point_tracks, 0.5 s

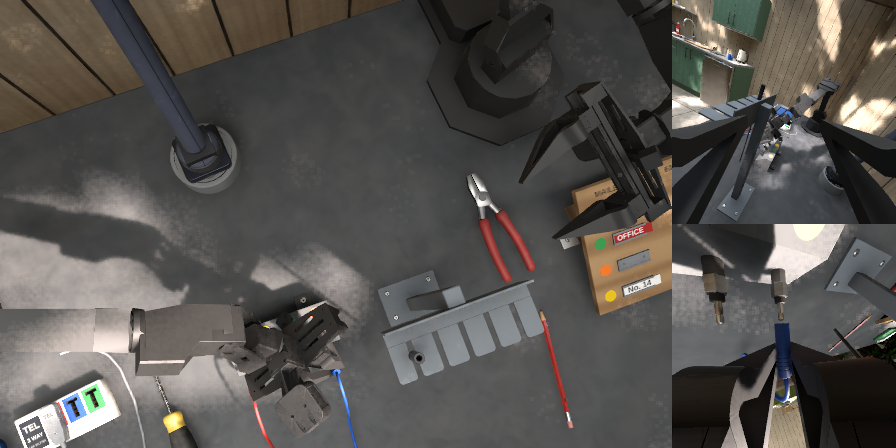R 2 194 815, 60 37 71, 71 -67 -25, 7. L 209 -20 597, -82 57 -4, -55 -81 -19, 66. Camera 916, 1 -15 -99
0: (277.5, 346.3, 0.730)
1: (329.3, 372.1, 0.819)
2: (343.2, 360.1, 0.812)
10: (641.1, 134.7, 0.602)
11: (523.5, 167.1, 0.589)
12: (565.6, 237.6, 0.605)

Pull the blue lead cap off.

0: (276.6, 344.0, 0.733)
1: (330.2, 368.7, 0.821)
2: (340.6, 359.8, 0.816)
10: (641.1, 134.9, 0.602)
11: (523.5, 167.3, 0.589)
12: (565.7, 237.8, 0.605)
